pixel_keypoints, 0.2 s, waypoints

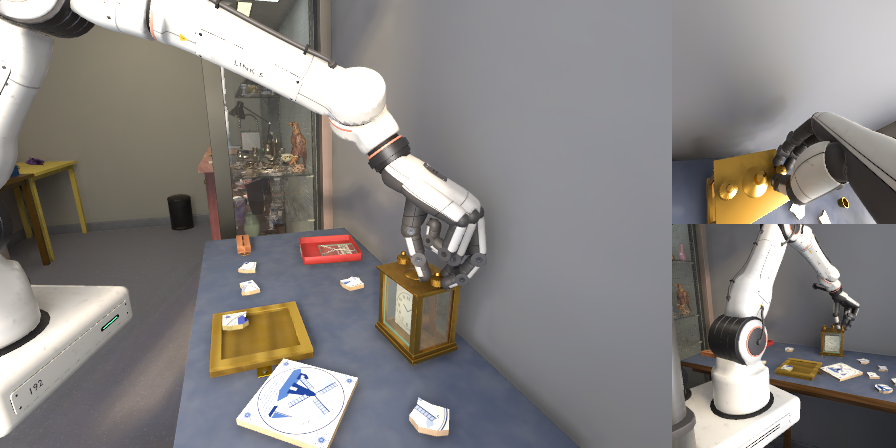R 162 78 563, 0 95 31, 94 10 -32, 13, tips 22 49 177, 34 81 178, 9 85 178, -15 60 80, -31 60 72. Base. Camera 398, -1 -96 -30

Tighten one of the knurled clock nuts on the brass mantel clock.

R606462501593568495605572499t501510497i499495498m501494497r500500500l501500500
